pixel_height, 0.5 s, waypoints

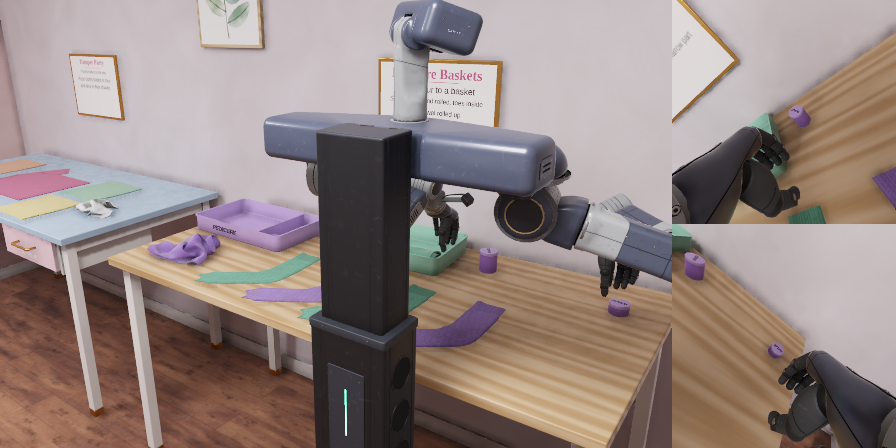R 609 598 1273, 0 100 0, 61 0 79, 39, tips 15 20 124, 21 74 126, 4 74 125, -12 74 122, -28 76 109. L 295 603 1581, 3 100 5, -52 6 -85, 39, tips 15 -20 124, 21 -74 125, 4 -74 125, -12 -74 122, -28 -76 109. Base. Camera 751, -1 32 95, 100 2 0

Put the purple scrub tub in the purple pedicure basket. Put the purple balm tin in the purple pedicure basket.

R611284137500500500534t500483500i500517500m500517500r500517500l500514500 L457240141501504500534t500517500i500483500m500483500r500483499l501486499 B500500500
